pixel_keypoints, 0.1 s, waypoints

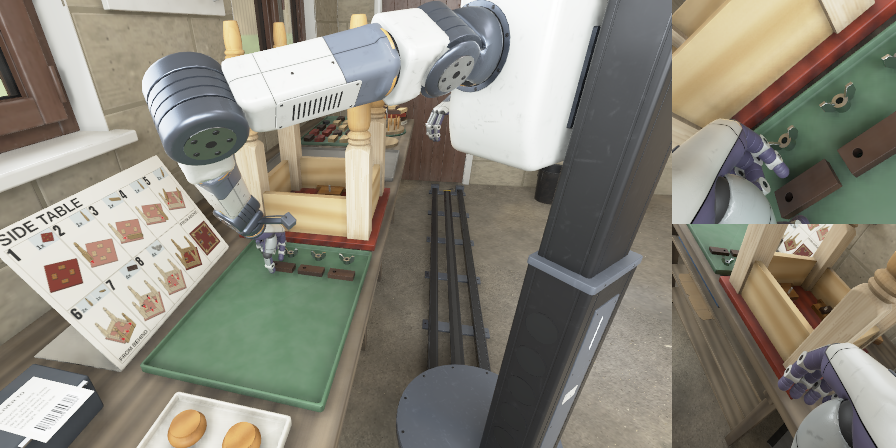R 366 -290 1184, 4 94 34, -93 16 -33, 60, tips 15 9 124, 21 84 125, 4 85 126, -13 85 122, -28 87 109. L -149 95 890, 4 88 47, -26 47 -85, 23, tips 15 -20 124, 15 -74 125, 6 -43 74, -10 -40 66, -22 -39 59. Base. Camera 1284, -3 -88 -47

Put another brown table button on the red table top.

R611311501619367502598370499t500500500i500500500m500501500r500501500l500500500 L434493501435565498444548505t500500500m500500499r500500500l501500499 B500500500
